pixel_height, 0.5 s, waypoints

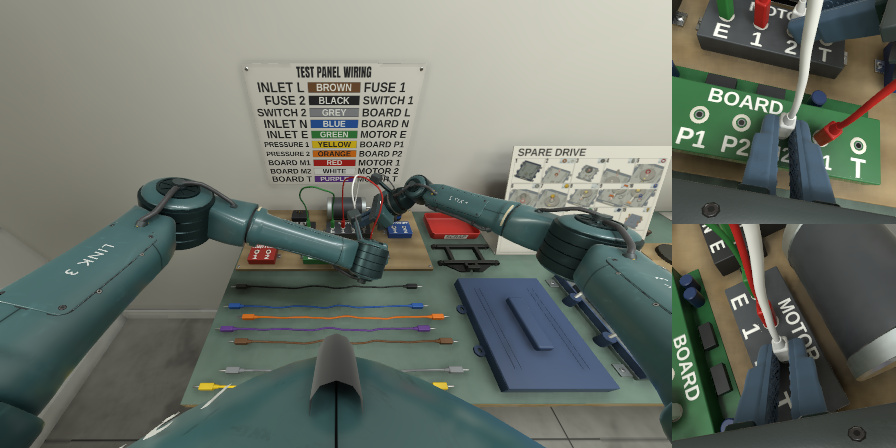R 64 463 499, -69 70 18, 24 0 97, 10. L 58 463 393, 0 71 71, 100 0 -1, 10. Base. Head 0 43. Camera 516, 0 68 73, 100 0 0

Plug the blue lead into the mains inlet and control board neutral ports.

R356222054500500500515 L357249054500500500515 E500500
